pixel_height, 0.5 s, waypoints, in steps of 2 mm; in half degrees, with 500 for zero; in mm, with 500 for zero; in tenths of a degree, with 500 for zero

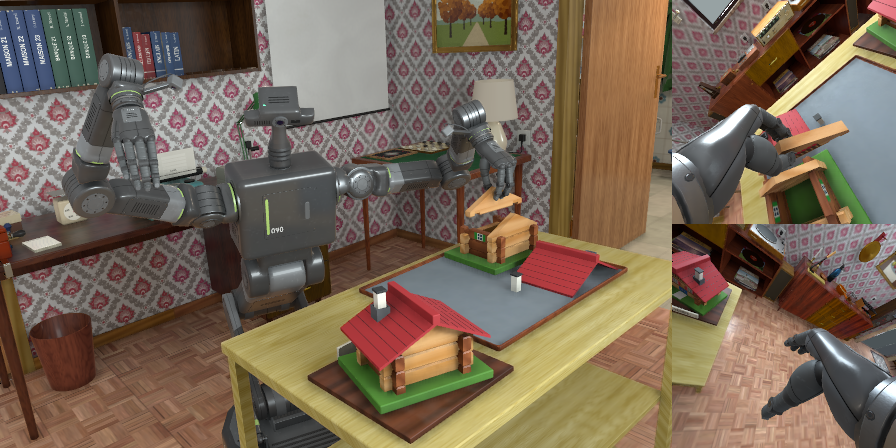R -384 237 1119, 0 100 0, 38 0 -93, 96, tips 15 -12 123, 21 106 124, 4 106 125, -13 107 122, -28 104 102. L 389 420 1472, 0 100 -2, -57 2 82, 13, tips 15 -30 125, 25 -57 126, 6 -59 126, -11 -43 56, -22 -41 51. Base. Camera 1445, -2 31 95, 100 7 0

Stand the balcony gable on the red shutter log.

R149175604 L486190499502499500487t502482495i497510497m499508497r500500500l500500500 B500500500
